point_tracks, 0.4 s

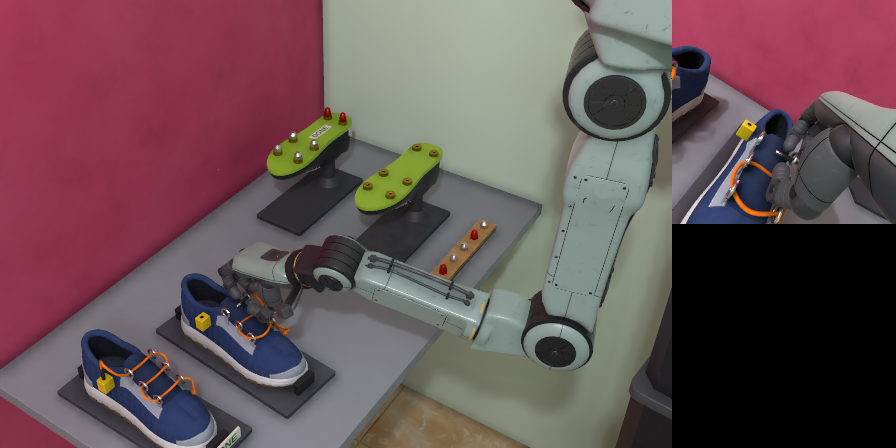R -161 141 1498, -28 65 71, -73 -62 28, 9, tips 23 37 129, 23 76 130, 8 53 90, -14 49 80. Base. Camera 1928, -1 -79 -61
0: (258.2, 261.3, 1.413)
1: (249.4, 308.6, 1.494)
2: (237.9, 298.0, 1.502)
3: (0.023, 0.037, 0.129)
4: (0.023, 0.076, 0.130)
5: (0.008, 0.053, 0.090)
6: (-0.014, 0.049, 0.080)
base: (0.000, 0.000, 0.000)

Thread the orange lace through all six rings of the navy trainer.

0: (256.6, 259.3, 1.415)
1: (247.8, 306.5, 1.497)
2: (236.4, 296.1, 1.504)
3: (0.021, 0.037, 0.129)
4: (0.023, 0.076, 0.131)
